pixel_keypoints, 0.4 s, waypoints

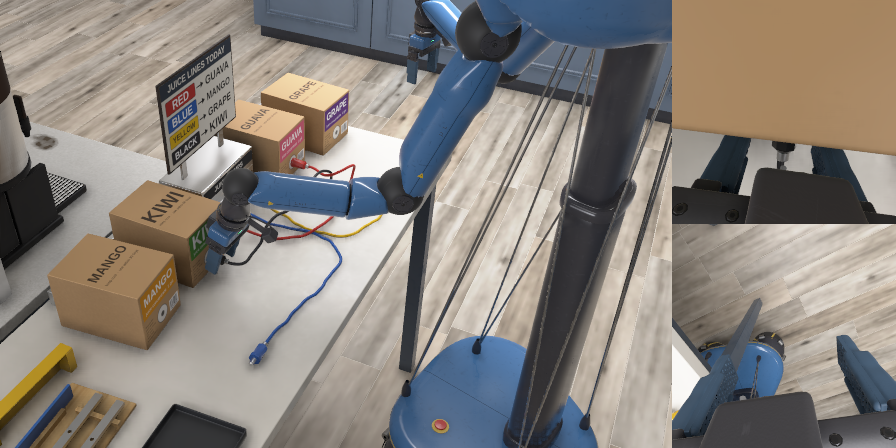R 251 -441 2236, -2 79 61, 63 -47 62, 94. L -252 75 1677, -29 67 69, 45 -54 71, 56. Base. Camera 1133, 2 -79 -61

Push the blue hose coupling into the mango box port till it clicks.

R588216500 L407482472399526471388560467 B500500500
